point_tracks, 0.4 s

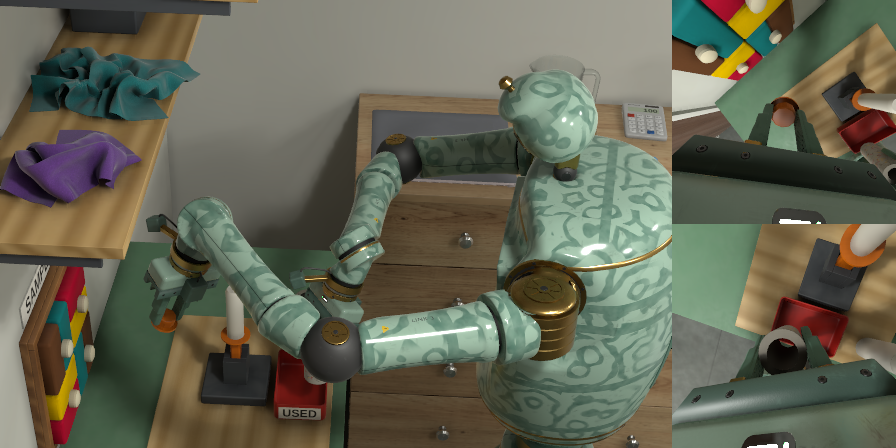R -37 220 1974, -35 85 40, -48 -53 70, 47. L -275 146 1822, -37 71 60, 76 -14 63, 30. Base. Camera 1481, 3 -81 -58
0: (338.0, 291.6, 1.926)
1: (323.1, 359.2, 1.951)
2: (305.5, 336.3, 1.998)
10: (187.5, 262.2, 1.749)
11: (179.2, 309.8, 1.838)
12: (152.6, 315.8, 1.806)
base: (0.000, 0.000, 0.000)

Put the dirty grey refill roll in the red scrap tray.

0: (342.1, 300.1, 1.934)
1: (327.3, 367.2, 1.959)
2: (309.6, 344.8, 2.005)
10: (187.5, 262.3, 1.750)
11: (171.6, 311.6, 1.829)
12: (160.4, 314.1, 1.815)
